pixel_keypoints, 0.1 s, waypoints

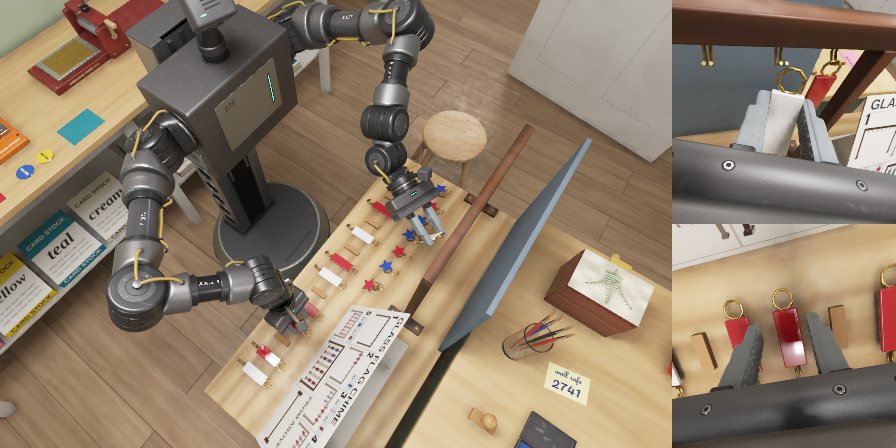R -102 267 1082, 23 56 79, -59 73 -35, 42. L 221 28 900, 52 85 -1, -83 50 -23, 27. Base. Camera 1143, -2 -44 -90

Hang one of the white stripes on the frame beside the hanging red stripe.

R447620502469633503455659503 L570450501590525498604511496 B500500500
